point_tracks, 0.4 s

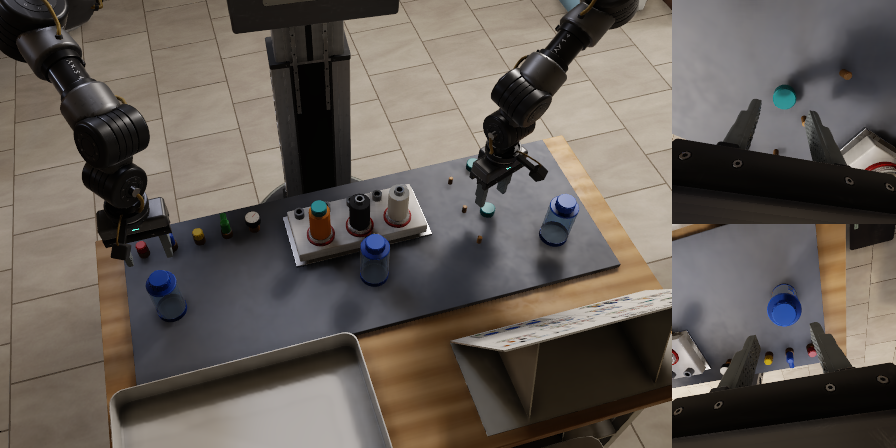R -334 54 1200, 2 59 81, -96 23 -14, 59. L 331 -64 1434, 3 59 81, -82 48 -32, 52. Base. Camera 1200, -3 -59 -81
0: (129.5, 212.5, 1.104)
1: (169.7, 247.9, 1.206)
2: (125.5, 258.3, 1.195)
10: (500.0, 155.3, 1.337)
11: (477.7, 200.9, 1.423)
12: (502.6, 185.2, 1.446)
base: (0.000, 0.000, 0.000)

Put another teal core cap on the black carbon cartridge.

0: (129.0, 212.8, 1.104)
1: (169.2, 248.1, 1.206)
2: (125.1, 258.6, 1.195)
10: (499.6, 159.7, 1.348)
11: (477.6, 204.8, 1.433)
12: (502.3, 189.2, 1.457)
